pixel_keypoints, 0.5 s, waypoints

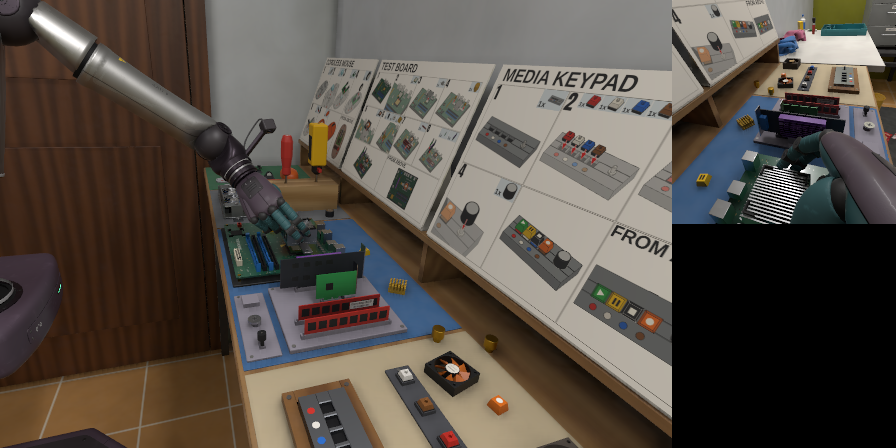R -77 7 778, 56 66 50, 34 38 -86, 54, tips 14 11 124, 23 80 125, 6 80 125, -10 43 56, -22 42 51. Base. Camera 372, 6 -92 -38

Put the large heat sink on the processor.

R422453508457506499465523517t502531494i499485498m500485496r500500500l500500500 B500500500
